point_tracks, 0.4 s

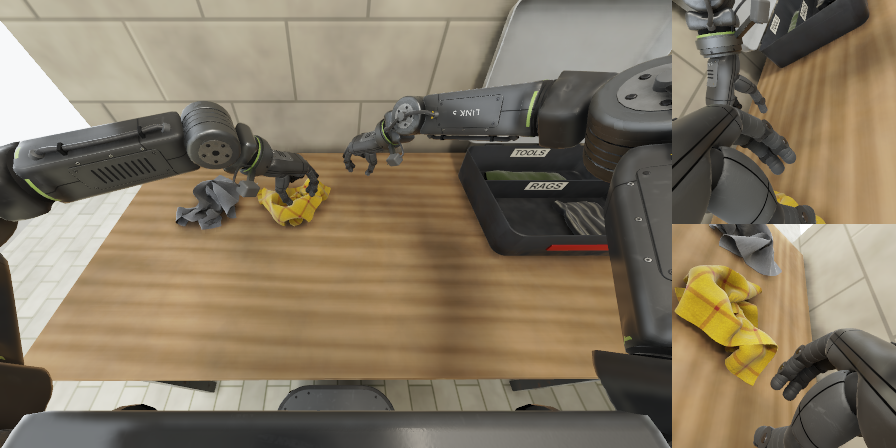R 61 -140 632, 2 49 87, -91 -35 23, 30, tips 13 18 104, 20 61 105, 5 61 105, -9 34 56, -18 33 50. L -74 -58 505, 6 58 81, -83 48 -28, 35, tips 12 -16 105, 20 -63 105, 5 -63 105, -8 -34 55, -18 -32 50. Base. Head 0 52. Camera 550, 0 -61 -79
0: (362.0, 129.7, 0.528)
1: (367.9, 171.2, 0.627)
2: (349.7, 165.3, 0.638)
3: (0.013, 0.018, 0.104)
4: (0.020, 0.061, 0.105)
5: (0.005, 0.061, 0.105)
6: (-0.009, 0.034, 0.056)
7: (-0.018, 0.033, 0.050)
10: (285.6, 145.7, 0.408)
11: (286.9, 200.5, 0.498)
12: (310.3, 188.6, 0.513)
13: (0.012, -0.016, 0.105)
14: (0.020, -0.063, 0.105)
15: (0.005, -0.063, 0.105)
16: (-0.008, -0.034, 0.055)
17: (-0.018, -0.032, 0.050)
base: (0.000, 0.000, 0.000)
head: (0.000, 0.907)

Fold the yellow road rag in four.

0: (332.5, 144.1, 0.592)
1: (343.4, 176.9, 0.695)
2: (327.2, 171.6, 0.706)
10: (262.0, 145.9, 0.423)
11: (266.5, 199.3, 0.513)
12: (290.1, 188.5, 0.528)
13: (0.013, -0.015, 0.105)
